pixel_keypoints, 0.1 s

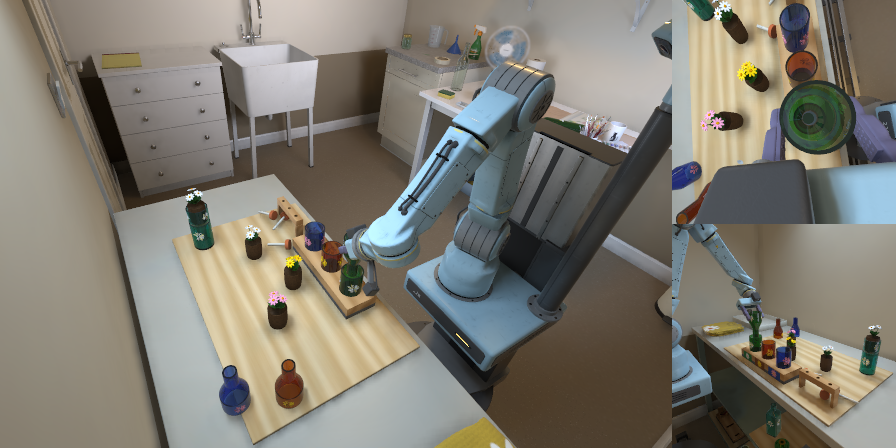R 22 57 833, -44 14 89, 83 -31 46, 57. Base. Camera 762, 6 -78 -62

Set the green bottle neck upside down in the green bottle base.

R534543524496557524520541519 B500500500
